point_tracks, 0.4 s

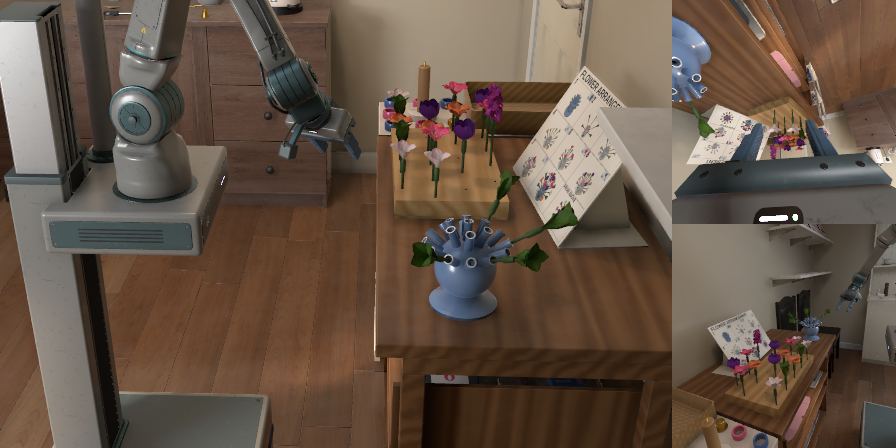R 6 -140 1663, 35 41 84, -87 -20 46, 61. Base. Camera 889, 0 -89 -45
0: (314.2, 114.8, 1.562)
1: (357.0, 151.5, 1.645)
2: (319.4, 144.4, 1.682)
base: (0.000, 0.000, 0.000)

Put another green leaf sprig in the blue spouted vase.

0: (346.3, 86.9, 1.653)
1: (378.8, 132.2, 1.732)
2: (340.1, 129.5, 1.759)
